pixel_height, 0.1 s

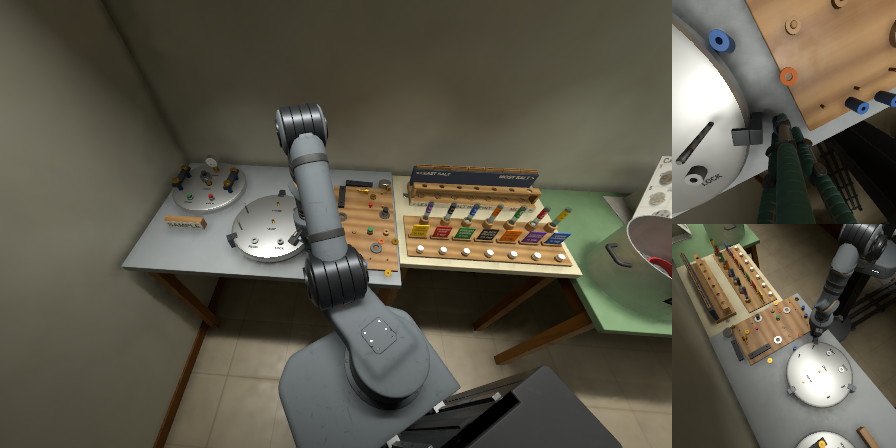R -71 799 513, 6 100 -7, 98 -4 19, 22. Base. Head -28 51. Camera 832, 0 78 63, 100 0 0

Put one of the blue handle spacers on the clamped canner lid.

R315250039500500500492 B500500500
